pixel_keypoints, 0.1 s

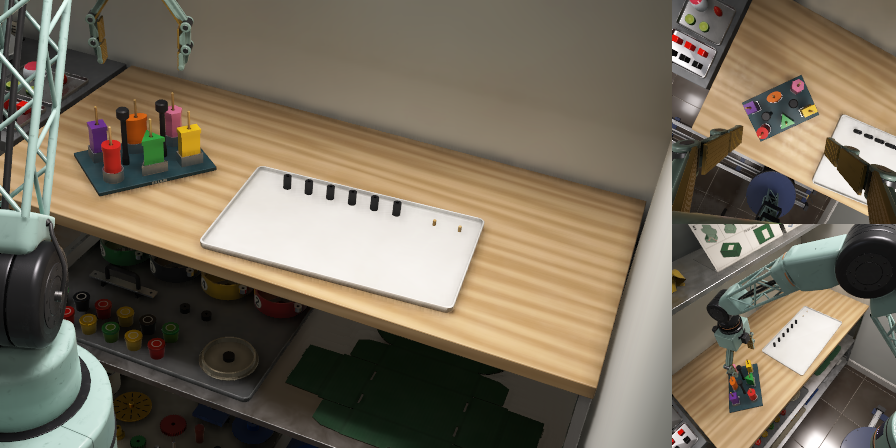R -394 -335 1917, -6 80 60, 100 9 -1, 150. Base. Camera 1987, 7 -82 -57

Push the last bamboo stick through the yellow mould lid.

R296184502259262500341272501 B500500500
